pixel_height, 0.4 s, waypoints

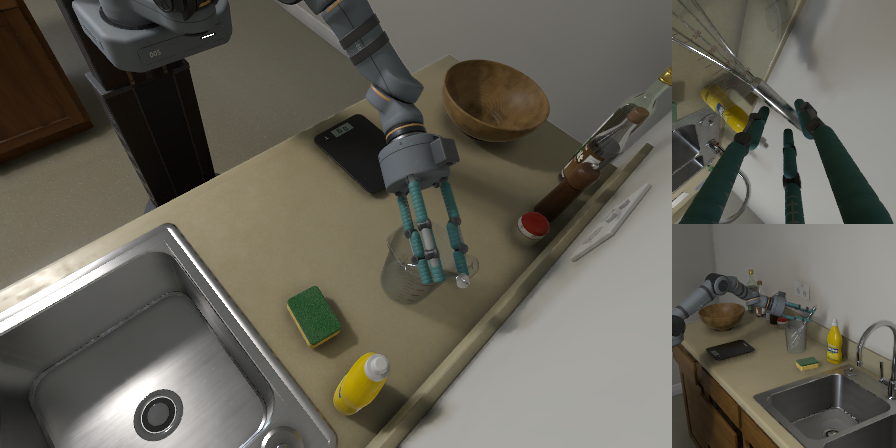R 212 473 231, 25 33 -91, 97 -12 22, 47. Camera 679, 10 84 54, 99 -12 0

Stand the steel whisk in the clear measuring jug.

R440268209500500500506
